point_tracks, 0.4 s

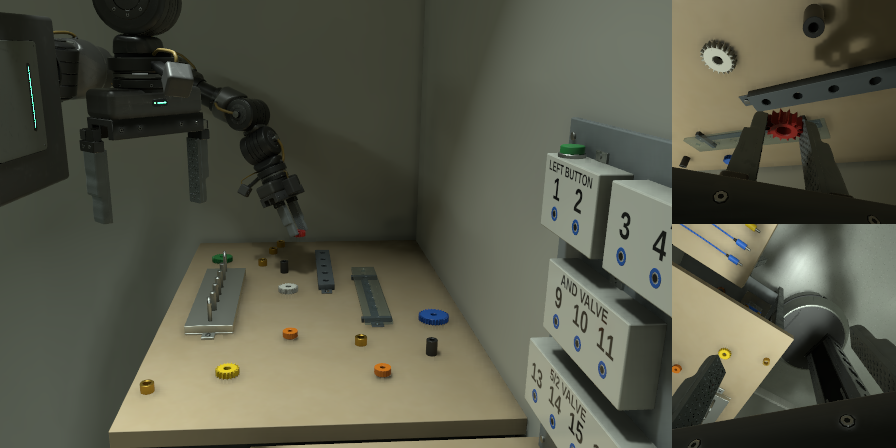R -198 -25 689, -1 96 27, -64 20 -74, 110. L -88 12 1455, 40 91 2, 49 -24 84, 30. Base. Camera 517, 0 -96 -27
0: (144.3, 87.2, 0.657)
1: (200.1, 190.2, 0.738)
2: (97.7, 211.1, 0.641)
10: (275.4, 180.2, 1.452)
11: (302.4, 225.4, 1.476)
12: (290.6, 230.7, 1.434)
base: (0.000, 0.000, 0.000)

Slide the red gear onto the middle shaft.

0: (144.5, 87.4, 0.657)
1: (200.3, 190.3, 0.738)
2: (98.0, 211.2, 0.641)
10: (246.4, 190.1, 1.404)
11: (263.1, 241.5, 1.393)
12: (254.9, 243.0, 1.383)
